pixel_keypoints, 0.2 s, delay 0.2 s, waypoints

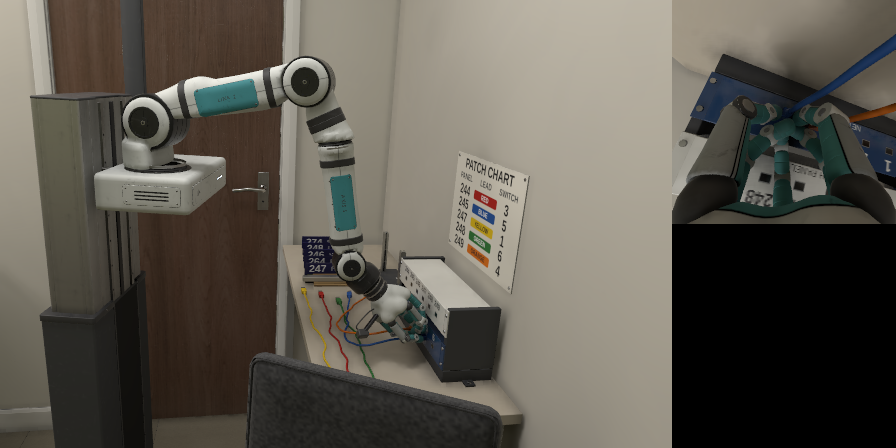R 201 259 1260, 69 68 27, 28 -59 76, 7, tips 0 -17 144, 17 5 143, 5 11 141, -6 2 139, 7 -2 129. Base. Camera 651, 5 -96 -27

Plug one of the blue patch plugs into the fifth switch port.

R549612501580668498583652503t500499499i500498499m501500500r499502500l498500501 B499500500
